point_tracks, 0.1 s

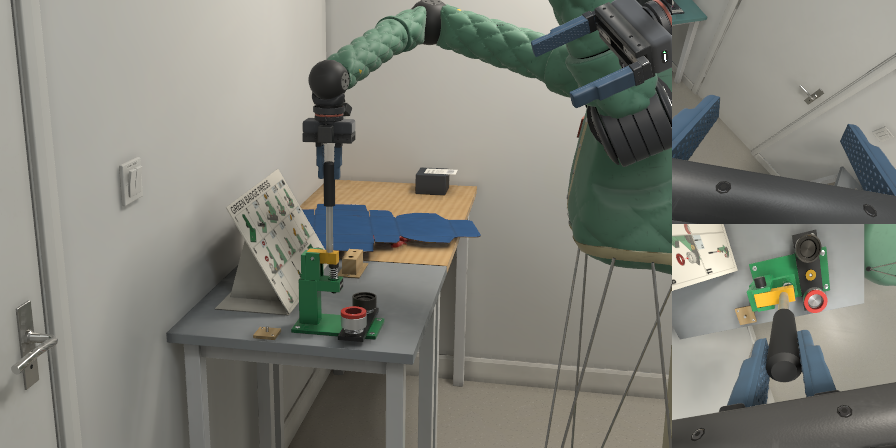R -15 -114 2080, 0 96 27, 98 5 -20, 25. L 275 -188 1134, -91 41 7, -23 -64 74, 110. Base. Camera 842, -1 -96 -28
0: (328.0, 119.1, 2.047)
1: (318.5, 171.9, 2.084)
2: (338.2, 172.7, 2.075)
10: (651.7, 27.6, 1.126)
11: (539.2, 42.9, 1.182)
12: (582.4, 97.6, 1.086)
base: (0.000, 0.000, 0.000)

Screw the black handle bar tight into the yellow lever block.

0: (327.7, 119.3, 2.048)
1: (315.7, 171.9, 2.087)
2: (341.4, 172.9, 2.074)
10: (651.6, 27.5, 1.126)
11: (539.2, 42.9, 1.182)
12: (582.4, 97.4, 1.086)
